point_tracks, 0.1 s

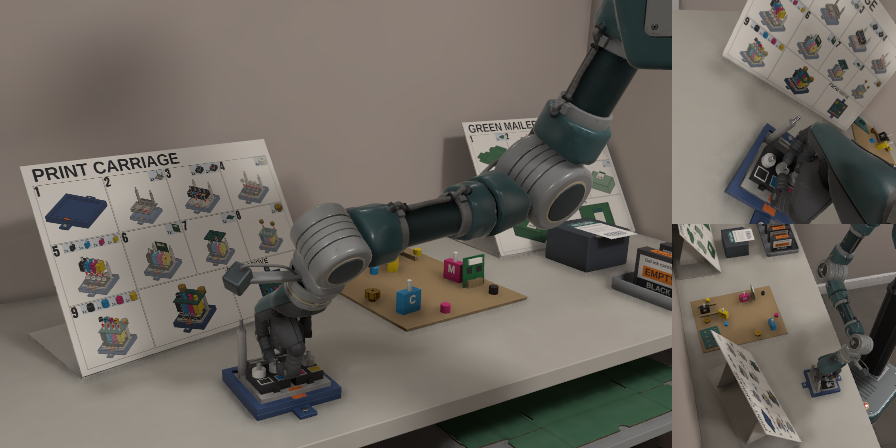R -72 188 885, -1 96 27, -50 -24 84, 5, tips 18 32 106, 18 60 108, 6 44 69, -10 41 62, -21 40 56. Base. Camera 445, 1 -97 -26
0: (276.6, 282.3, 0.852)
1: (282.2, 375.3, 0.874)
2: (273.9, 367.3, 0.895)
3: (0.018, 0.032, 0.106)
4: (0.018, 0.060, 0.108)
5: (0.006, 0.044, 0.069)
6: (-0.010, 0.041, 0.062)
7: (-0.021, 0.040, 0.056)
base: (0.000, 0.000, 0.000)

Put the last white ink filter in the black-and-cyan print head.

0: (276.6, 282.2, 0.852)
1: (282.6, 375.6, 0.874)
2: (273.5, 366.8, 0.896)
3: (0.018, 0.030, 0.106)
4: (0.018, 0.062, 0.108)
6: (-0.010, 0.041, 0.061)
7: (-0.021, 0.040, 0.055)
